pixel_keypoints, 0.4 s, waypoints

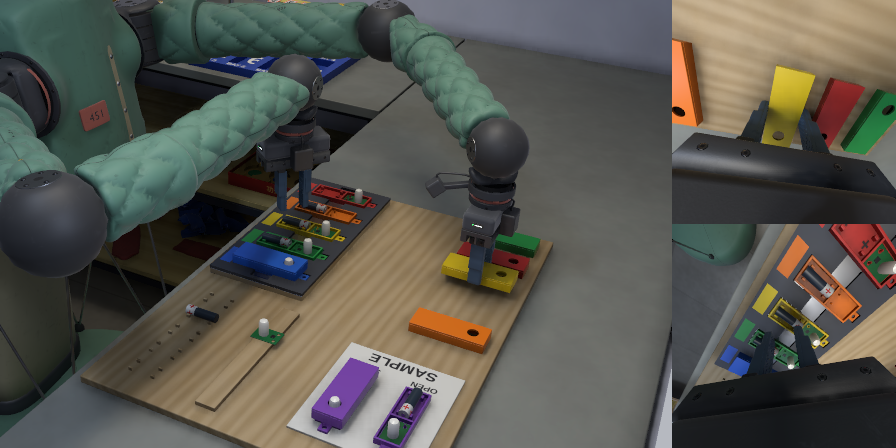R -72 -39 1407, -4 86 51, 91 -18 38, 28. L 226 69 1319, -4 86 51, 43 -44 78, 41. Camera 1579, 4 -86 -50

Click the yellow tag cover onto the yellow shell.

R425400442413495457438508431 L603417512600507507590529515
